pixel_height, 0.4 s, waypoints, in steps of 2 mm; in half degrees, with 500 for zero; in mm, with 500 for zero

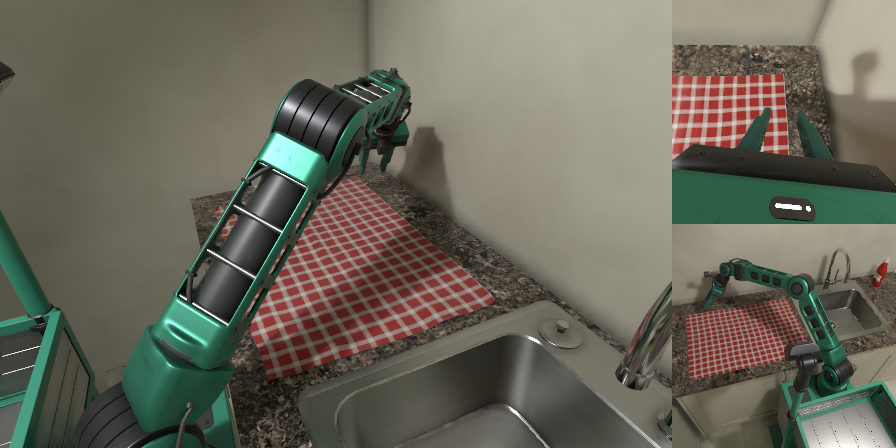R 81 444 1048, -11 84 54, 98 1 20, 50. Camera 1444, -3 51 86, 100 5 0

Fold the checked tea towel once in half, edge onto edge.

R351163484514491500500
